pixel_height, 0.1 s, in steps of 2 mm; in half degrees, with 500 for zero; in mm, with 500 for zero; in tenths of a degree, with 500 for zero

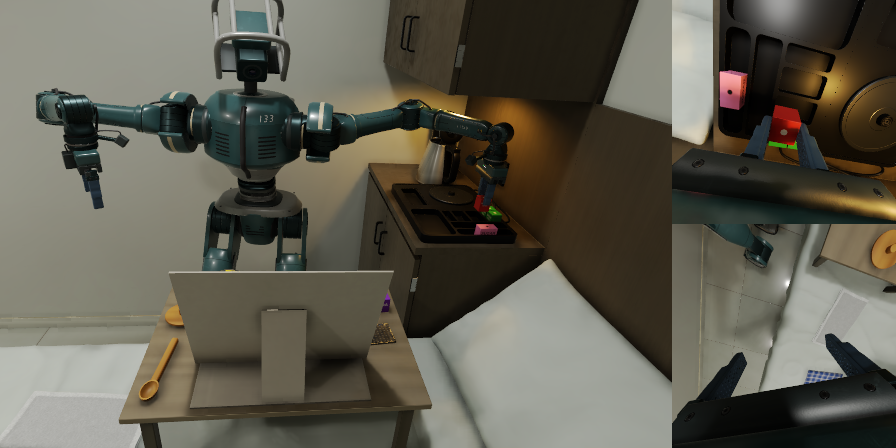R -573 437 946, 0 100 0, 60 0 -80, 110. L 503 485 1204, 0 100 2, -11 -2 99, 34. Base. Camera 1494, 3 45 89, 100 -7 0

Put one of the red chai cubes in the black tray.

R092194528500500500500 L482202497500500500499
